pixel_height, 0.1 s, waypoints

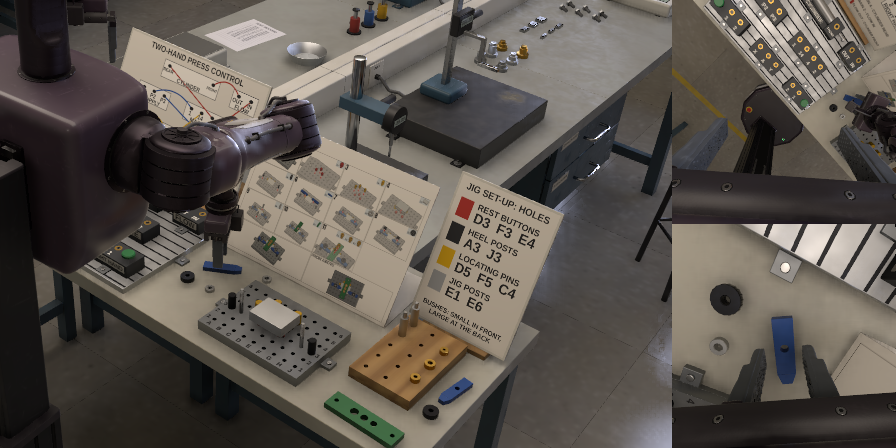R -139 1237 1656, 0 100 -1, 10 1 100, 36. L -413 821 1696, 0 100 0, 99 0 14, 110. Base. Camera 1274, 5 57 82, 100 -8 0

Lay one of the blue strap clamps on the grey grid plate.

R219260022501501500500 L078053453500500501500 B500500500
